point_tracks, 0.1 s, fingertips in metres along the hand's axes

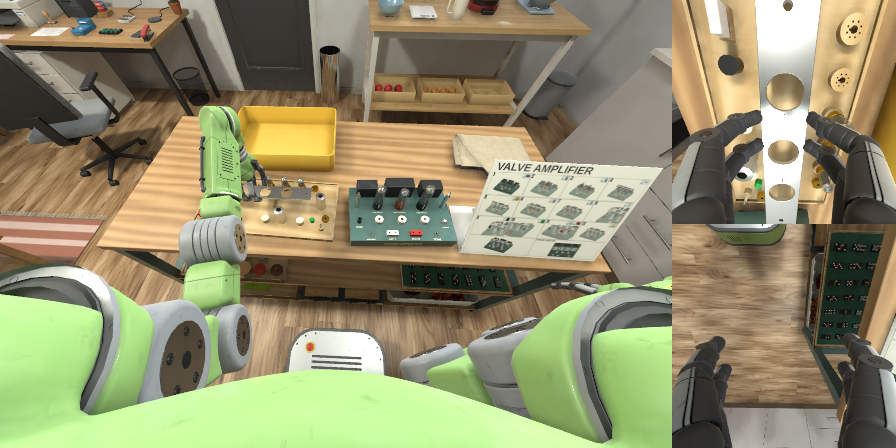R 600 227 556, 0 52 86, 1 -86 52, 126, tips 18 -74 147, 18 74 147, -18 74 147, -18 -74 147. L -271 -114 764, 5 52 85, 9 -85 51, 46, tips 18 31 146, 18 -31 146, -18 -31 146, -18 31 146. Base. Camera 1462, 0 -52 -86
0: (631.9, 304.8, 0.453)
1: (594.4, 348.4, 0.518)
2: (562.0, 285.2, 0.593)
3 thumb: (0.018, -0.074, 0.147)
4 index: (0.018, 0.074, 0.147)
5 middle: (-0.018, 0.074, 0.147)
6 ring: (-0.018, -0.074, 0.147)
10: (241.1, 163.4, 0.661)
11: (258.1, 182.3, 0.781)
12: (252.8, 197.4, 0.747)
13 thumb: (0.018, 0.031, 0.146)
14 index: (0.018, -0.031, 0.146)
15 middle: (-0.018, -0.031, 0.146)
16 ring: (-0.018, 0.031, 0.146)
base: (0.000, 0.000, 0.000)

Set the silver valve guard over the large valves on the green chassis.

0: (632.1, 305.0, 0.453)
1: (594.6, 348.5, 0.518)
2: (562.1, 285.4, 0.593)
10: (243.7, 153.2, 0.626)
11: (260.6, 176.3, 0.741)
12: (256.4, 188.3, 0.715)
13 thumb: (0.018, 0.015, 0.143)
14 index: (0.018, -0.008, 0.140)
15 middle: (-0.018, -0.008, 0.140)
16 ring: (-0.018, 0.008, 0.140)
